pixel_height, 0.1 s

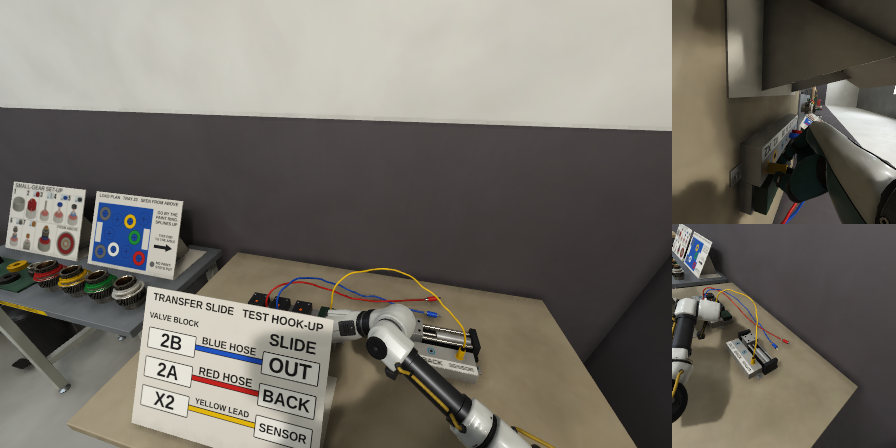R -9 592 476, -24 65 72, -96 -3 -29, 2, tips 13 35 123, 16 58 126, 6 45 63, -10 43 56, -22 42 51. Base. Head -31 28. Camera 654, 0 48 88, 100 -1 0

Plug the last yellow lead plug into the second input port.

R331328053498500499498t508532485i507465480m500500500r500500499l501499500 B500500500
